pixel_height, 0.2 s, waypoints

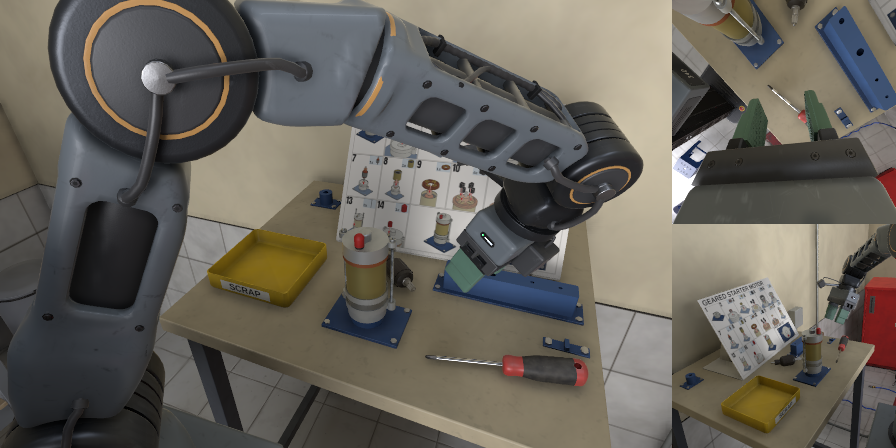R 158 313 407, -27 89 36, 82 1 58, 48. Base. Camera 471, -3 51 86, 100 6 0

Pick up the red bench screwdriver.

R513286138512463511500 B500500500
